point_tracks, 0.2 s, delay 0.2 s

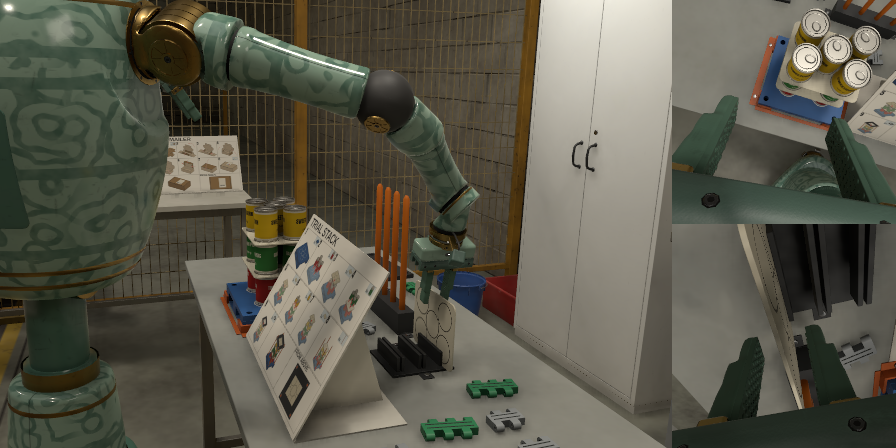R 194 141 1266, -10 89 44, -95 5 -31, 32. L -325 -249 1451, 50 76 41, 39 22 -89, 66. Base. Camera 563, 1 -97 -23
0: (444.3, 240.9, 1.213)
1: (445.6, 293.3, 1.274)
2: (421.6, 295.5, 1.258)
10: (158.1, 67.0, 1.401)
11: (194.6, 114.1, 1.412)
12: (187.2, 111.4, 1.489)
base: (0.000, 0.000, 0.000)

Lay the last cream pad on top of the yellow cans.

0: (443.7, 243.4, 1.214)
1: (445.2, 295.6, 1.276)
2: (421.3, 298.0, 1.259)
10: (158.3, 67.1, 1.402)
11: (194.7, 114.2, 1.413)
12: (187.3, 111.5, 1.490)
